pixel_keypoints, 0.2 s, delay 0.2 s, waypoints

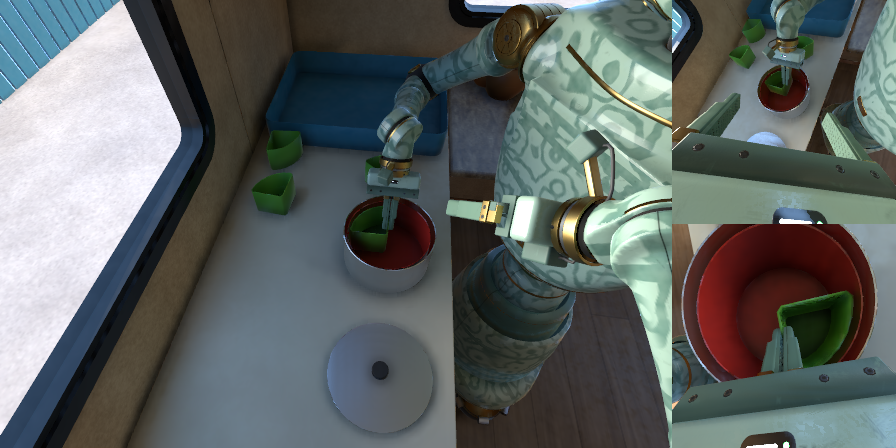R 120 -2 837, -6 91 41, -99 -11 12, 2. L 213 -12 500, -30 -13 94, 94 15 32, 110. Base. Camera 756, -3 -60 -80

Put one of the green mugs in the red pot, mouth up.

R557422502559498499543496501 L734502499 B500500500
